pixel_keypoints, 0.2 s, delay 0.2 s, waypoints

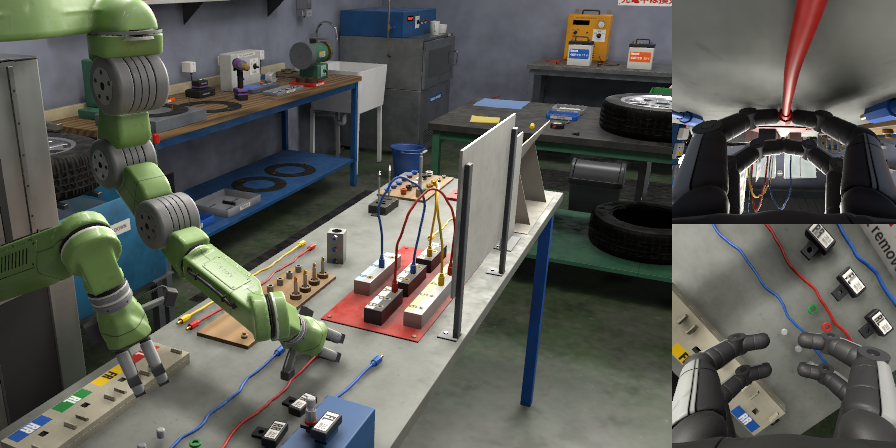R -294 247 1109, 24 87 43, 43 30 -85, 27, tips 19 -21 131, 18 22 131, -18 22 130, -18 -22 131. L -25 246 1419, 36 35 87, -89 -16 43, 10, tips 18 14 130, 18 -12 130, -18 -6 129, -18 5 129. Base. Camera 720, 1 -94 -34

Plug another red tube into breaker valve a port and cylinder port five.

R290638507315720505321739509t499499500i500500500m500500500r500500500 L463650495482667494491671497t500491495i500514492m500512493r500487492 B500499500
